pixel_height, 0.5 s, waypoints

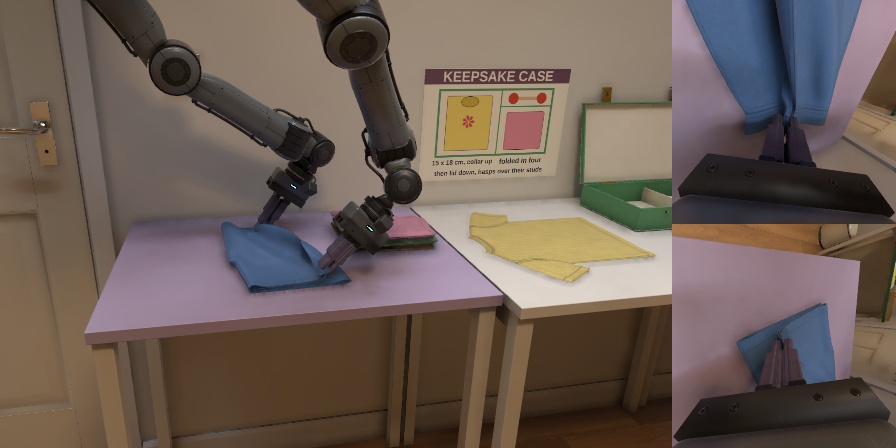R -12 422 956, -68 71 -17, -69 -70 -18, 4. L -162 423 1212, -57 81 -14, -78 -59 -20, 9. Base. Camera 455, 0 33 94, 100 -1 0

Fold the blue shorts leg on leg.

R331266025499501502498 L266221028500500502499 B500500500
